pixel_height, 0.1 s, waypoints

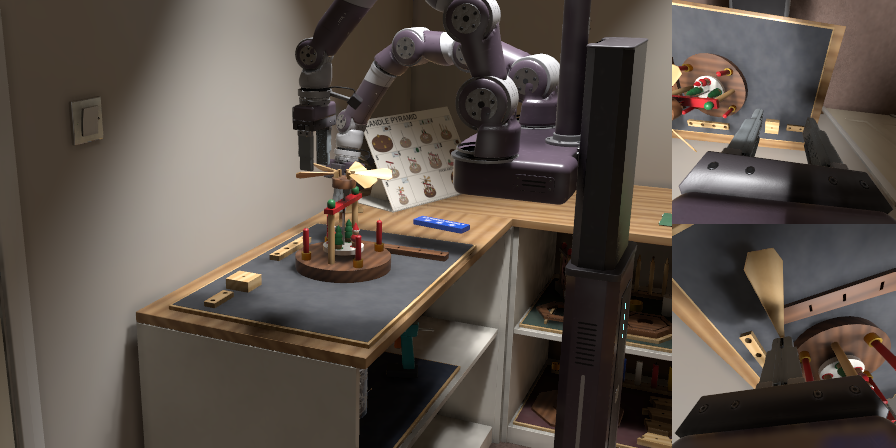R 10 614 2259, -14 97 -19, 83 1 -56, 3. L -43 395 1819, 0 100 0, -49 0 -87, 57. Base. Camera 728, 0 28 96, 100 0 0

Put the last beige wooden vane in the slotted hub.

R347189159500546498497 L314161332500501501500 B500500500
